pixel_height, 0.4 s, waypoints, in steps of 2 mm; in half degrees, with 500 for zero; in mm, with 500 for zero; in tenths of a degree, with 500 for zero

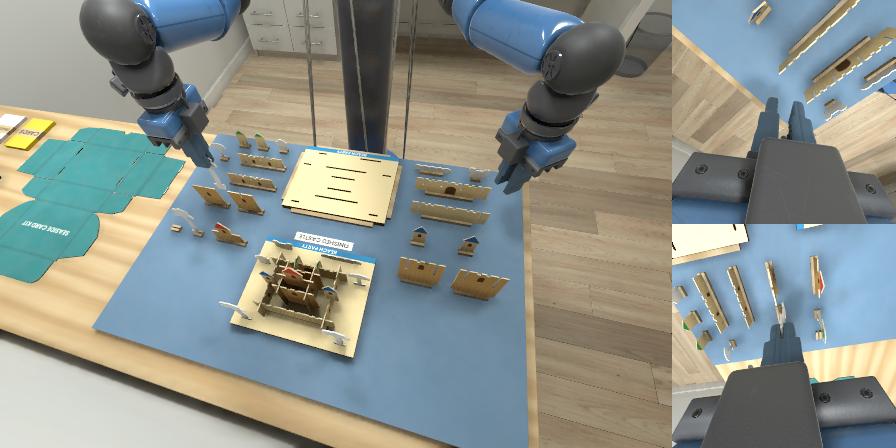R -281 396 398, 0 100 0, -27 0 -96, 2. L 265 458 353, 0 100 0, -36 0 93, 15. Base. Camera 1421, -8 85 52, 100 9 0

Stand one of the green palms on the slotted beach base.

R267161492500500499498 L467175461500554500500 B500500500
